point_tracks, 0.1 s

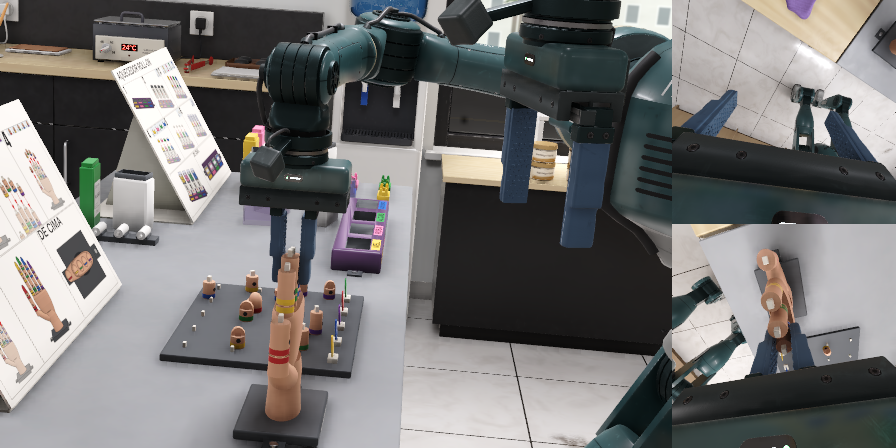R -47 50 1109, -6 96 27, -99 -8 8, 17. L 152 -13 763, -7 96 27, -19 -27 94, 110. Base. Camera 512, 7 -96 -27
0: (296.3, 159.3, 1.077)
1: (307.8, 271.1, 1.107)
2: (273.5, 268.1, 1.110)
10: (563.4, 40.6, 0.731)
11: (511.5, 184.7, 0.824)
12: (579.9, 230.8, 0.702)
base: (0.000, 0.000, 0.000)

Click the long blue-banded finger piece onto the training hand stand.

0: (295.8, 166.8, 1.079)
1: (299.5, 277.5, 1.110)
2: (280.9, 275.9, 1.112)
10: (563.1, 40.8, 0.731)
11: (511.3, 184.8, 0.824)
12: (579.6, 230.9, 0.702)
